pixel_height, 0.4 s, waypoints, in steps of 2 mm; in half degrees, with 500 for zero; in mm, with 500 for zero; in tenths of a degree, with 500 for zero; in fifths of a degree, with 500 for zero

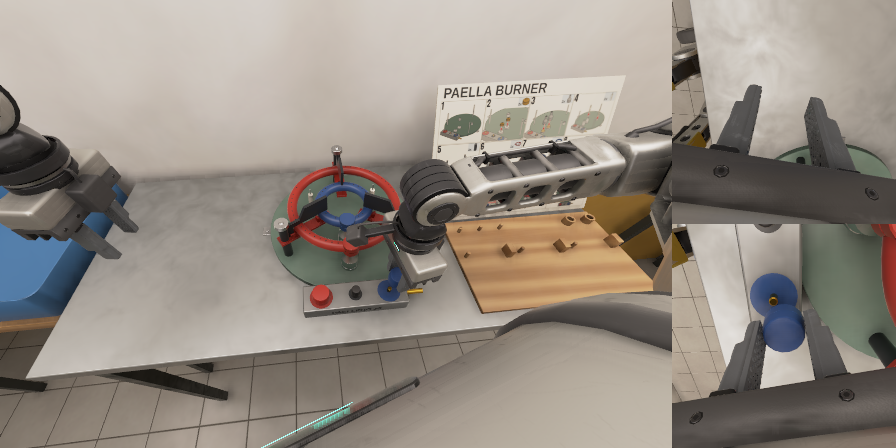R 113 417 212, 1 100 0, -28 0 96, 33. L -326 310 219, 0 100 0, 4 0 100, 38. Base. Head -22 52. Camera 1342, 0 78 62, 100 0 0

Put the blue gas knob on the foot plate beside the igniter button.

R392280461500503500480 L117237516
